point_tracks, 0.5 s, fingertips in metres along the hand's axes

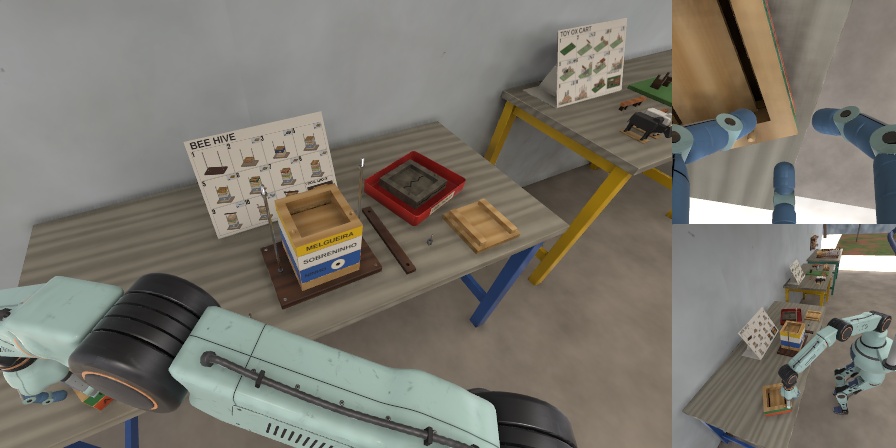R -496 307 628, 0 67 74, 14 73 -67, 48, tips 0 -32 146, 28 16 147, -28 16 147. Base. Camera 1521, 0 -68 -74
0: (35.5, 359.3, 0.539)
1: (84.8, 363.9, 0.650)
2: (70.9, 401.3, 0.605)
3 thumb: (0.000, -0.032, 0.146)
4 index: (0.028, 0.016, 0.147)
5 middle: (-0.028, 0.016, 0.147)
base: (0.000, 0.000, 0.000)

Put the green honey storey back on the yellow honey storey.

0: (33.8, 361.6, 0.541)
1: (82.4, 365.9, 0.653)
2: (68.9, 403.2, 0.607)
